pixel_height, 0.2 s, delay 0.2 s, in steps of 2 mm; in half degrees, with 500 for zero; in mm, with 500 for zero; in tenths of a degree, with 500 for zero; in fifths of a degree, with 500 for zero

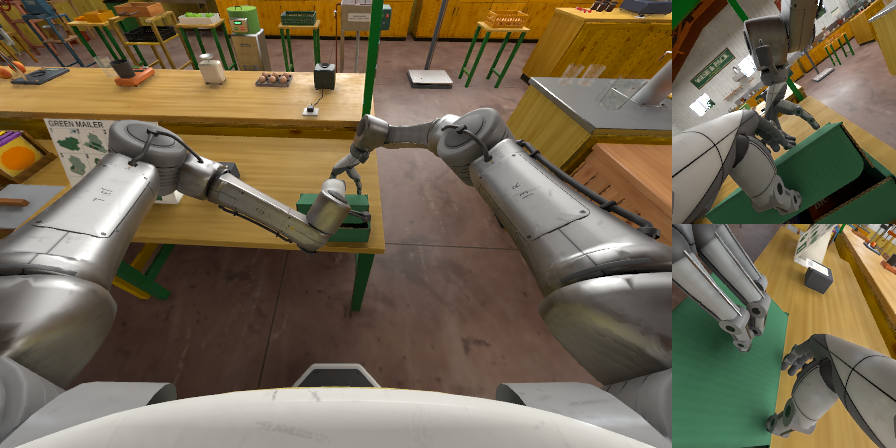R 42 572 602, 21 96 -19, -92 26 30, 69, tips 12 8 134, 25 94 136, 7 94 135, -11 94 131. L 6 523 490, 1 95 32, -2 32 -95, 69, tips 12 -8 134, 25 -93 136, 6 -94 135, -12 -94 131. Base. Head 0 52. Camera 1462, 0 79 62, 100 0 0

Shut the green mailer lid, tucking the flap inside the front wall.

R346191444499499500499t500500499i503499500m500499500r500500500 L337210458497500500485t501496500i500500500 B500500500 E500500
